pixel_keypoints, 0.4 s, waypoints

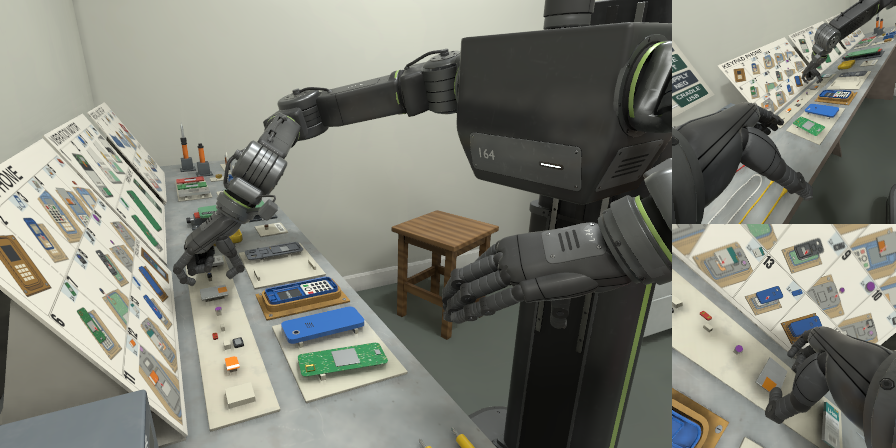R -202 95 720, 3 94 34, -93 15 -33, 31, tips 12 9 91, 13 70 92, 5 37 63, -8 34 55, -18 32 50. L 158 77 413, -10 72 68, 97 21 -8, 81, tips 13 10 103, 18 -89 104, 3 -90 105, -11 -90 102, -24 -88 86. Base. Camera 353, -3 -94 -34

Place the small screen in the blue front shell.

R367502512395598513360608511t500500500i500500500m499500499r500500500l500500500 L725480501 B500500500
